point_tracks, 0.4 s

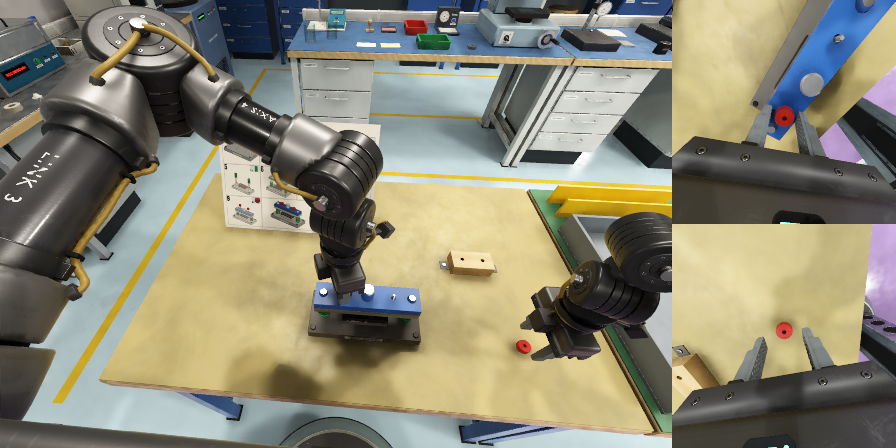R 394 232 564, 0 65 76, -7 75 -65, 50. L 10 126 550, 0 66 75, 27 73 -63, 35. Base. Camera 630, 0 -66 -75
0: (570.4, 314.9, 0.473)
1: (526.0, 322.1, 0.586)
2: (539.4, 358.0, 0.541)
10: (341.0, 252.0, 0.459)
11: (344.0, 300.3, 0.533)
12: (336.1, 275.9, 0.567)
base: (0.000, 0.000, 0.000)

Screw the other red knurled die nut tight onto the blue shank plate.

0: (570.5, 315.1, 0.473)
1: (526.1, 322.3, 0.586)
2: (539.4, 358.2, 0.541)
10: (341.1, 252.0, 0.460)
11: (342.7, 291.7, 0.544)
12: (337.4, 283.7, 0.556)
